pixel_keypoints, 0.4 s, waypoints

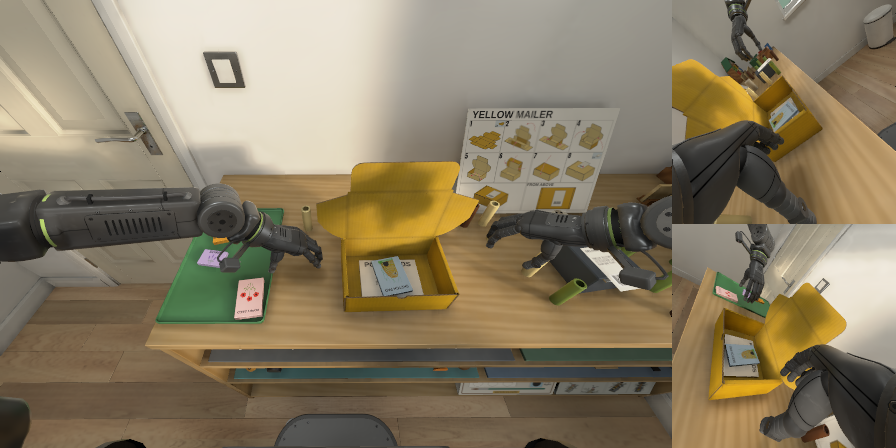R 322 54 470, -11 59 80, -76 -57 32, 55, tips 12 6 104, 17 73 105, 4 73 105, -10 74 102, -23 75 91. L -87 90 542, 0 65 76, -99 13 -11, 81, tips 12 10 103, 18 -88 104, 4 -89 106, -10 -90 102, -24 -88 86. Base. Head 0 49. Camera 583, 0 -66 -75

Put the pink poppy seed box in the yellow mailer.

R725482499693561497650523501t500500500i500500500m500500500r500500500l500501500 L394530525388583521435574519t500501500i500500500m500500500r500500500l500500500 B500500500 E500499
